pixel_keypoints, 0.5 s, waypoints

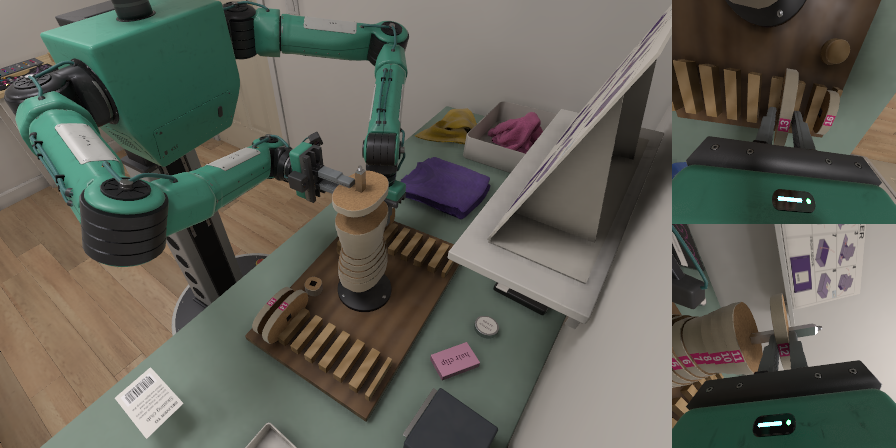R 23 -70 736, 82 35 -46, -7 -72 -69, 15. L 117 -15 1000, 7 73 68, -81 -35 46, 24. Base. Camera 776, -7 -72 -69

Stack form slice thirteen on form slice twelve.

R465434526512471524511454531 L544435501 B500500500
